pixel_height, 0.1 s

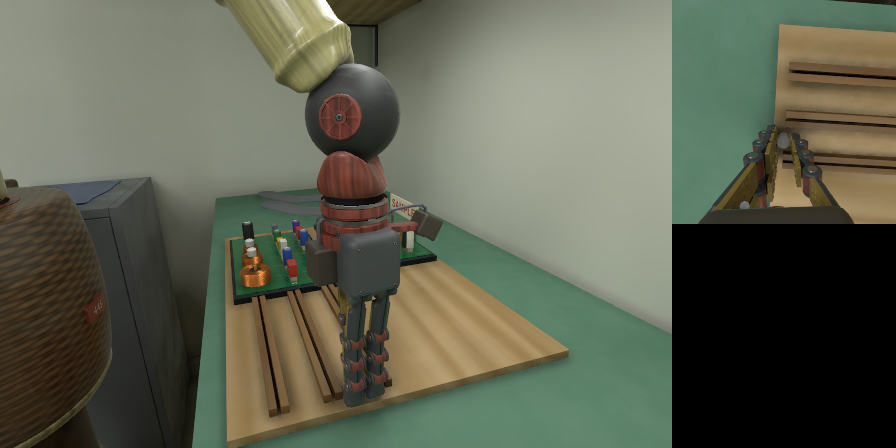R 14 286 331, 0 100 0, -39 0 92, 15. Camera 325, -1 31 95, 100 4 0

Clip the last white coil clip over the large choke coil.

R355353065500500500485
